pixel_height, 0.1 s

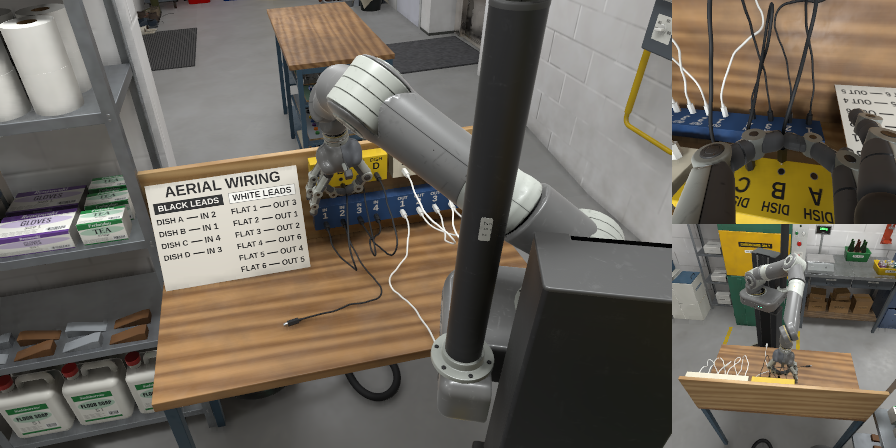R -7 724 1117, 9 98 17, -98 12 -18, 0, tips 0 -12 160, 30 93 177, 0 8 161, -30 93 177. Base. Camera 944, -3 59 80, 100 4 0

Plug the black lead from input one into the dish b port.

R344191220502500501500t500509494i500501500m500487493r500501499 B500500500
